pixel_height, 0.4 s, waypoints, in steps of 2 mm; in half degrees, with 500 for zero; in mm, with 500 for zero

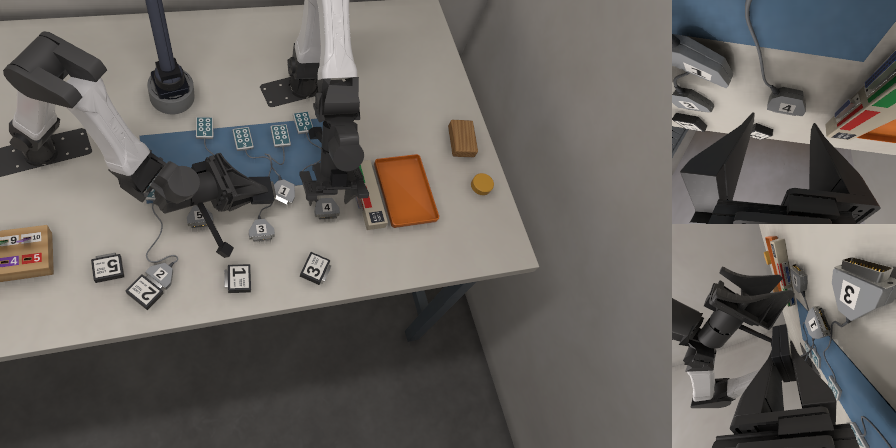R 13 1099 600, 86 21 47, -22 97 -2, 16. L 155 1140 618, 7 86 -51, 99 0 13, 73. Camera 1984, 13 89 44, 99 -15 0

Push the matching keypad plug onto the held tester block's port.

R260192443500500500490 L327204408501500500499
